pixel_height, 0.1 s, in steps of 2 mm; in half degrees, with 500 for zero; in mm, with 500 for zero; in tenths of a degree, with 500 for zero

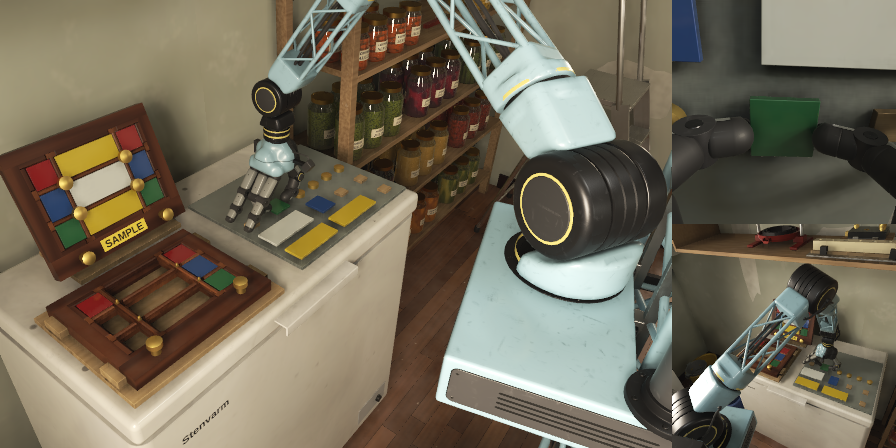R -114 775 1144, -3 100 -4, -60 -5 -80, 39, tips 0 -33 158, 30 123 159, 0 30 160, -30 120 161. Base. Camera 1649, 2 58 81, 100 -4 0

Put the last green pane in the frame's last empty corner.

R275203439499500501485t500505498i500495504m500493497r500499501
